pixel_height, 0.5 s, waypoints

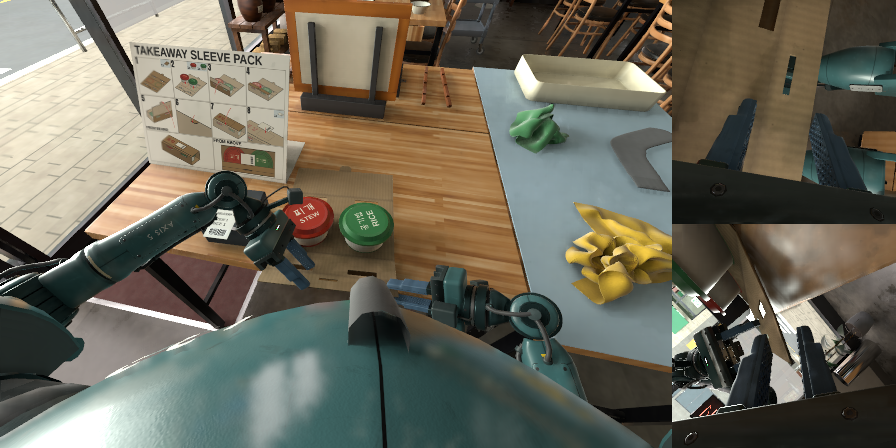R 113 473 207, -83 43 37, 20 83 -52, 22. L -60 465 243, 58 74 -35, -10 -36 -93, 45. Base. Head 7 52. Camera 507, 0 79 62, 100 0 0

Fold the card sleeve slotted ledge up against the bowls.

R395291033500500500478 L304271043500499500515 B500500500
